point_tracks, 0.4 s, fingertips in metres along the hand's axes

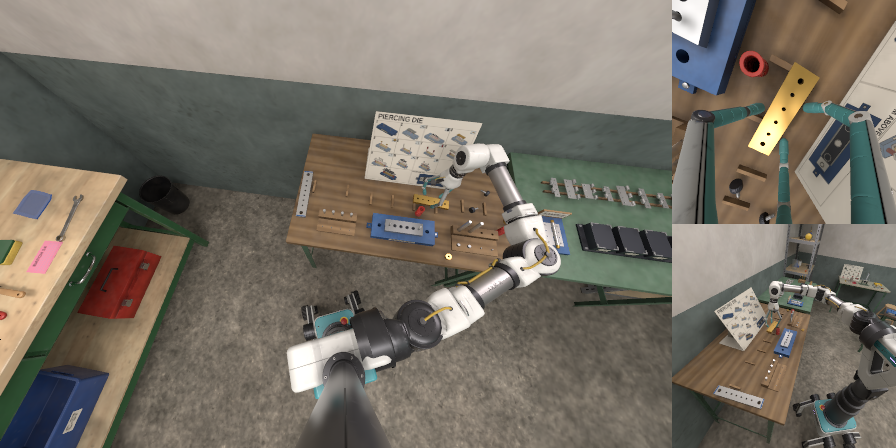R 439 -116 1018, -4 37 93, 21 -90 37, 67, tips 0 -40 200, 34 20 200, -35 20 200. Base. Camera 938, -1 -37 -93
0: (444.6, 183.3, 0.907)
1: (431.2, 205.9, 1.002)
2: (432.2, 189.4, 1.034)
3 thumb: (0.000, -0.040, 0.200)
4 index: (0.034, 0.020, 0.200)
5 middle: (-0.035, 0.020, 0.200)
base: (0.000, 0.000, 0.000)

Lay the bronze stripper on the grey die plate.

0: (443.2, 185.1, 0.918)
1: (430.1, 207.3, 1.013)
2: (431.1, 190.8, 1.046)
4 index: (0.035, 0.020, 0.200)
